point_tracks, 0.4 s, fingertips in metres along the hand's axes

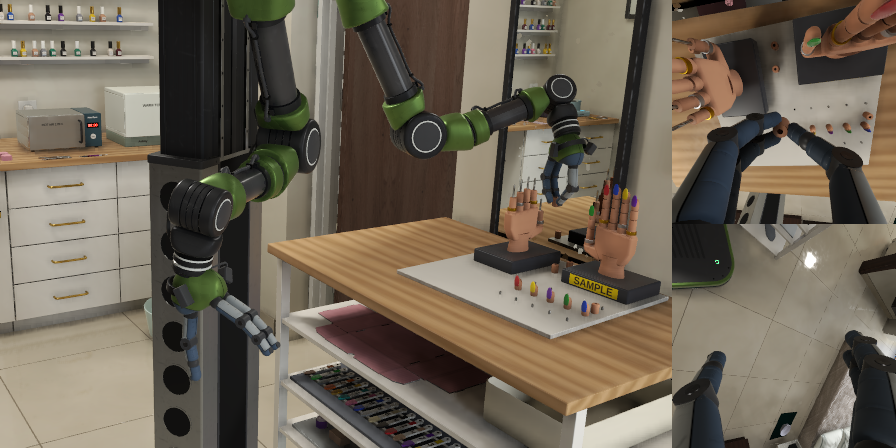R -161 204 1243, 43 90 5, 82 -36 -44, 126, tips 0 -75 146, 12 74 147, -12 74 147. L 509 -60 1876, -9 92 37, 39 37 -84, 4, tips 0 11 145, 12 -11 147, -12 -10 146. Base. Camera 637, 4 -96 -27
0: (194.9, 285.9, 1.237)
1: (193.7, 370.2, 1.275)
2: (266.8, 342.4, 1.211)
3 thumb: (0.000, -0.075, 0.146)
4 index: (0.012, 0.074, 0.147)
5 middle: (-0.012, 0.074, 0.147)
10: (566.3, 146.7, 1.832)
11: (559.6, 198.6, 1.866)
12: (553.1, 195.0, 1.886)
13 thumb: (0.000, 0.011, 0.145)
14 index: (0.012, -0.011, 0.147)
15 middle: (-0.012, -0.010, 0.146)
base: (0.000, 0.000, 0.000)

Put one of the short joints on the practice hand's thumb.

10: (556.1, 120.0, 1.919)
11: (548.9, 169.7, 1.956)
12: (543.8, 166.9, 1.973)
13 thumb: (0.000, -0.004, 0.138)
14 index: (0.012, 0.002, 0.141)
15 middle: (-0.012, 0.003, 0.140)
